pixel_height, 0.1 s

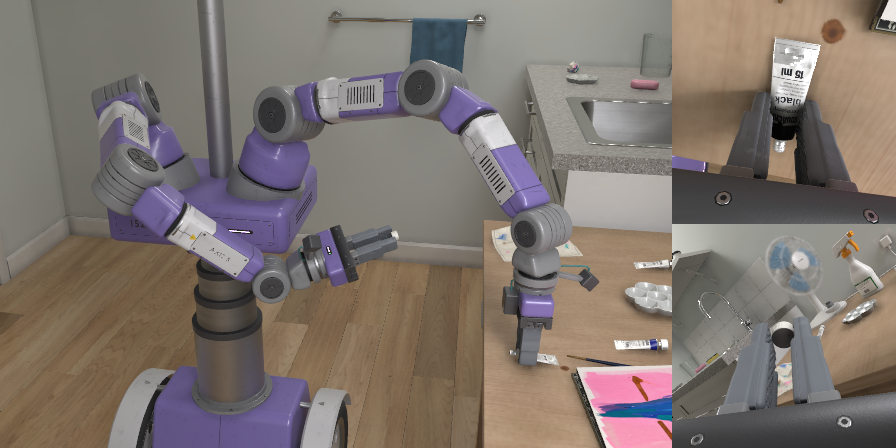R 93 520 1156, 95 -29 15, 27 47 -84, 16. L 315 653 991, 0 100 0, -10 0 -99, 22. Camera 667, 0 39 92, 100 0 0

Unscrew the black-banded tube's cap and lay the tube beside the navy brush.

R387238147500500500484 L525351015500500500516
